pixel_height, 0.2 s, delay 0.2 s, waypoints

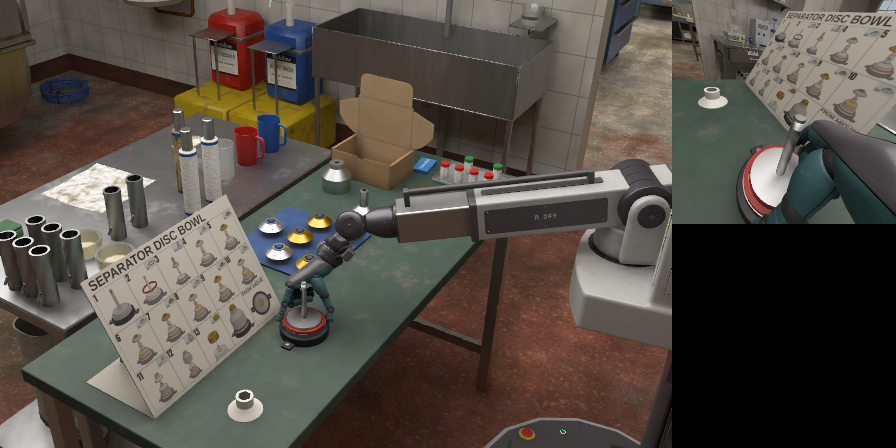R -60 1038 1354, 3 91 -41, -100 0 -7, 63, tips 15 -9 122, 15 102 119, 7 34 77, -8 29 70, -17 31 60. Base. Camera 1077, 1 51 86, 100 -1 0

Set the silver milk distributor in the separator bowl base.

R303305069500501501501t500500500i500500500m500502509r499501506l500501509 B500500500
